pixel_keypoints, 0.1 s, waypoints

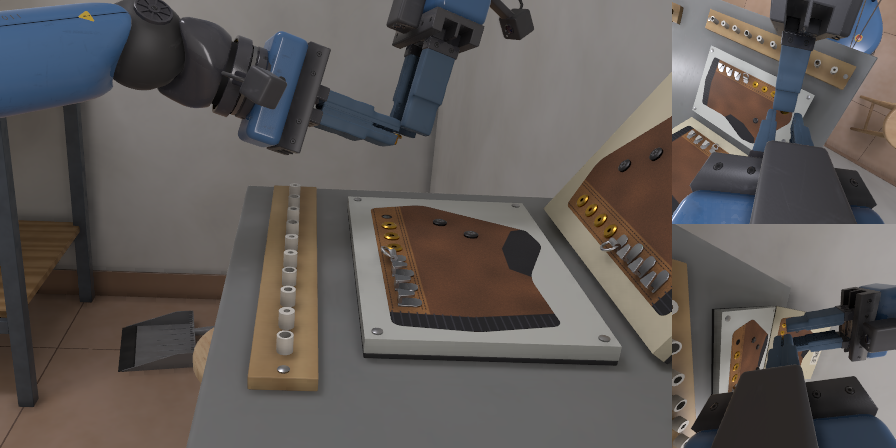R 42 -86 707, 91 28 31, 28 -96 4, 2. L 70 -97 718, -29 96 -4, -30 -5 95, 23. Base. Camera 266, 5 -92 -38

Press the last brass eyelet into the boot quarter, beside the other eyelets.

R423292501542372500546345500 L607177498562360499581356498 B500500500
